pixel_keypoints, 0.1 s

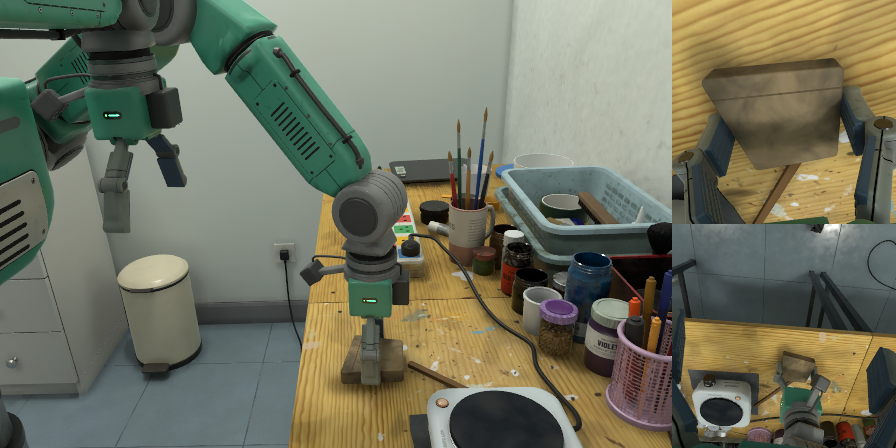R -202 -18 592, 5 92 40, 15 -40 90, 116. L 50 177 728, 4 92 40, 13 -40 91, 74. Base. Camera 470, -5 -92 -40

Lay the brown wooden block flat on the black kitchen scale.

R294308500284512500341442500 L532540482536637476532690492
